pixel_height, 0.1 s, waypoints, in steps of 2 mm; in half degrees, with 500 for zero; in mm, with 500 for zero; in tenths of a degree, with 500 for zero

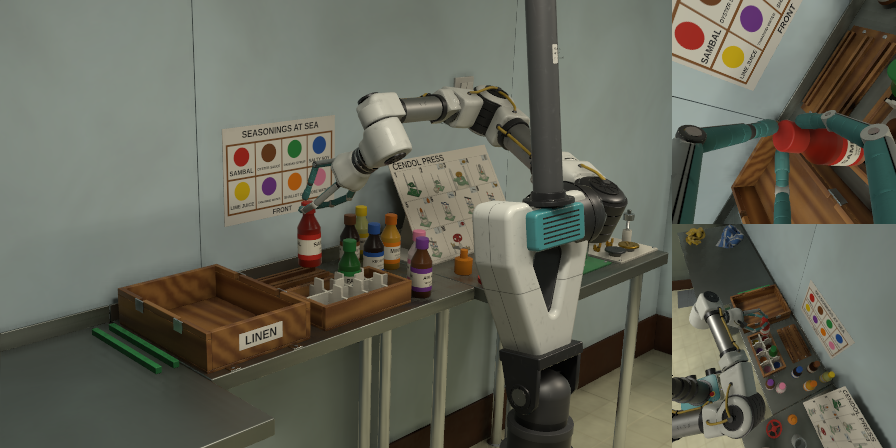R -57 471 1870, -56 57 60, 39 82 -42, 25, tips 0 -13 199, 19 9 201, -21 10 201. Base. Camera 1555, 0 27 96, 100 -1 0

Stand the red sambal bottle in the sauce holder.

R307210533500500500485t500500500i486496496m514496497 B500500500
